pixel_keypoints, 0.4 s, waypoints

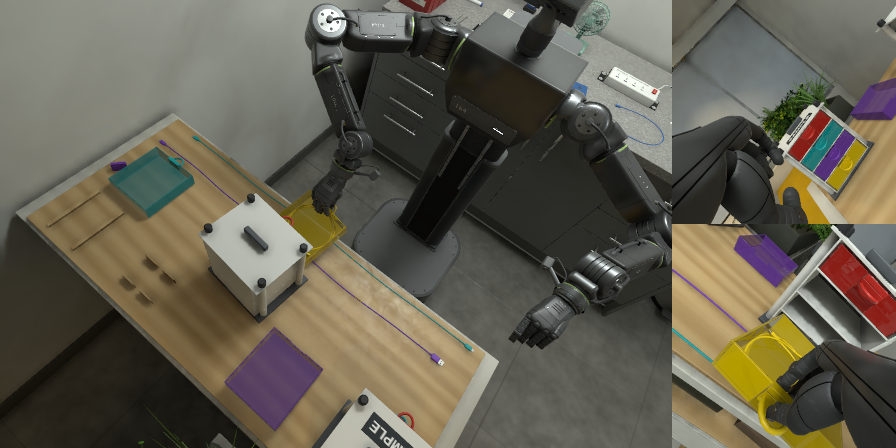R -21 -39 1100, -10 50 86, -64 63 -44, 4, tips 13 31 105, 19 48 106, 2 47 105, -10 45 103, -23 43 92. L 355 227 805, -46 74 50, 67 -8 74, 15, tips 14 -20 90, 14 -59 92, 5 -36 62, -8 -34 55, -18 -33 50. Base. Camera 1010, 14 -50 -85

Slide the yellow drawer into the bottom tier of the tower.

R495440498493476496489481499t497533482i497477487m502489494r500493497l500499500 L719610500t500500500i500500500m500500499r500500499l501500499 B500500500
